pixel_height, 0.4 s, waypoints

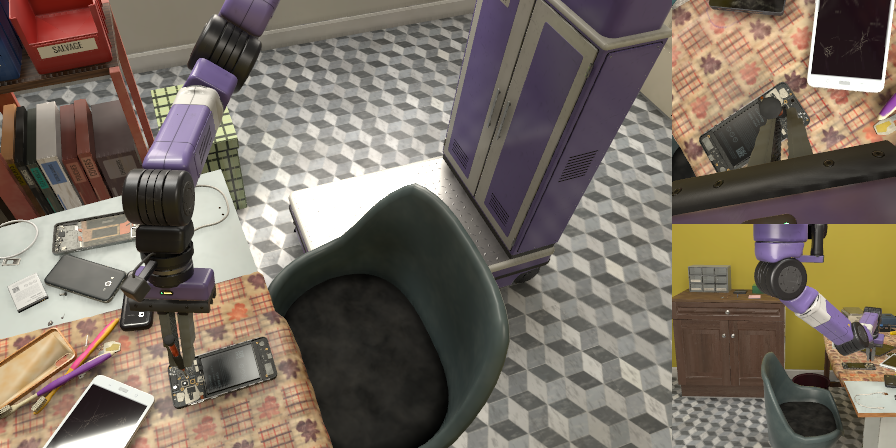R -222 768 367, -1 91 -41, -100 1 3, 10. Camera 826, 1 78 63, 100 -1 0

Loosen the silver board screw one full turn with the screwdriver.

R178355056501465500491
